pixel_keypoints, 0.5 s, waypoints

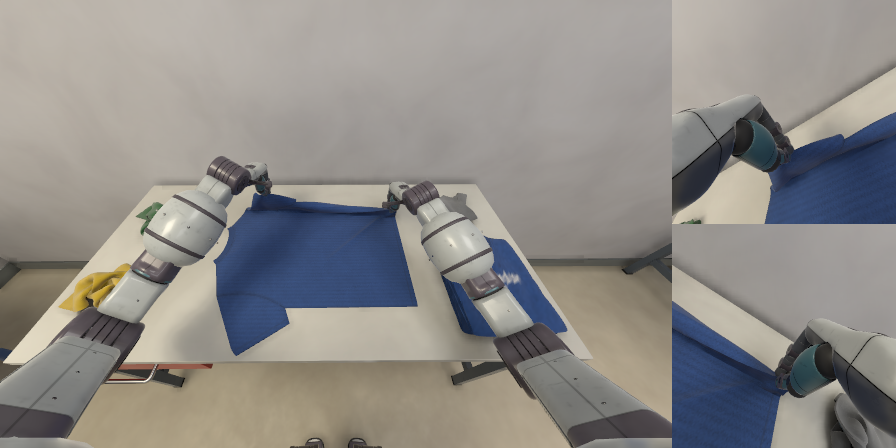R 229 -70 918, 0 49 87, 0 -87 49, 0, tips 22 47 153, 30 63 154, 11 60 155. L -271 -128 859, 0 47 88, 1 88 -47, 0, tips 20 -51 153, 31 -59 154, 3 -60 154. Base. Head 0 48. Camera 1497, 0 -67 -74

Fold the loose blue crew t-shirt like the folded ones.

R563456483556484488555474492t504536483i499478489m496489494 L415443455427473467427466465t506467484i497523488m503510494 B500500500
